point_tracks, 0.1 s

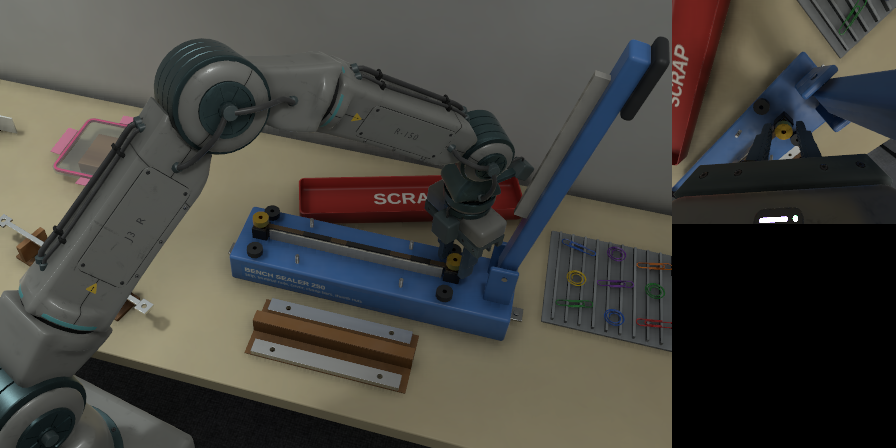R 174 52 1098, -1 66 75, 57 62 -54, 34. Base. Camera 951, 2 -66 -75
0: (466.1, 202.1, 1.009)
1: (442.4, 246.7, 1.113)
2: (466.8, 270.6, 1.084)
base: (0.000, 0.000, 0.000)

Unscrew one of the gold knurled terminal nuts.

0: (466.1, 202.1, 1.009)
1: (449.9, 254.1, 1.104)
2: (459.0, 263.0, 1.093)
